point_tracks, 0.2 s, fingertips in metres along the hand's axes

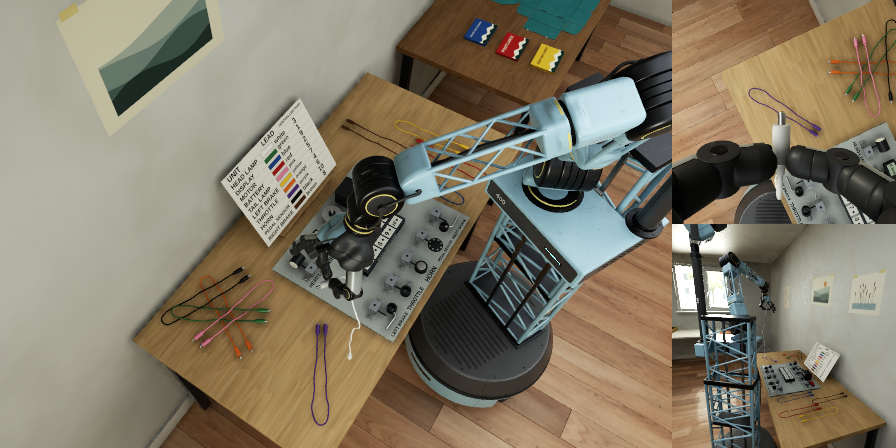R -14 115 1141, -30 64 71, -48 -74 46, 5, tips 0 -17 158, 30 94 176, 0 11 162, -30 94 176. Base. Camera 1657, 0 -53 -85
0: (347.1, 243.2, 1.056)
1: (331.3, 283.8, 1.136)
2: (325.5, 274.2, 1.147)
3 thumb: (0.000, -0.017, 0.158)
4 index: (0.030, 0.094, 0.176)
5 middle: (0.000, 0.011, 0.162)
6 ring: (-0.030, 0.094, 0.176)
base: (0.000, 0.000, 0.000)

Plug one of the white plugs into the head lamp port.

0: (346.1, 247.7, 1.073)
1: (330.3, 286.2, 1.154)
2: (325.8, 278.5, 1.163)
3 thumb: (0.000, -0.008, 0.153)
5 middle: (0.000, 0.000, 0.155)
